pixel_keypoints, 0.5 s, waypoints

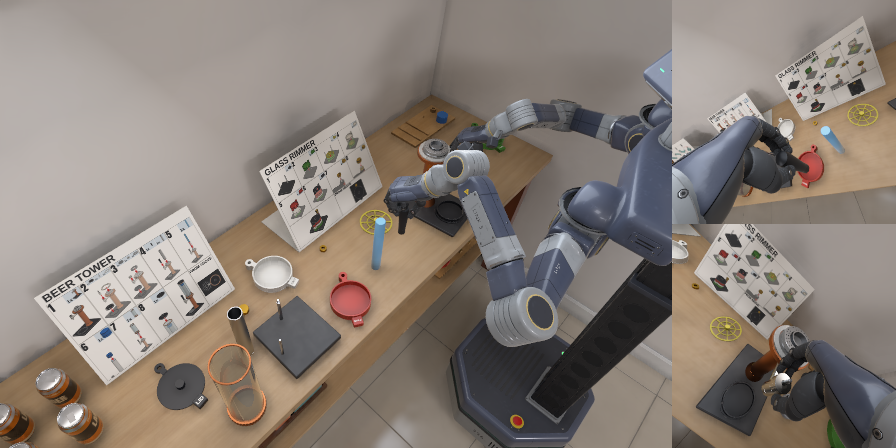R 394 -195 1409, 1 65 76, -81 -44 39, 31, tips 14 24 124, 24 70 125, 6 70 125, -10 41 57, -22 39 53. L 165 -31 1103, 0 65 76, 87 38 -32, 15, tips 14 -31 124, 23 -61 125, 5 -61 125, -10 -43 56, -22 -42 51. Base. Camera 1196, 0 -65 -76

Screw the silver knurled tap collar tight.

R635357501635401512618407490t501496500i499504500m500503500r500499508l501500505 L573424500572482502564477498t502468486i498516494m500516493r500501500l500500500 B500500500
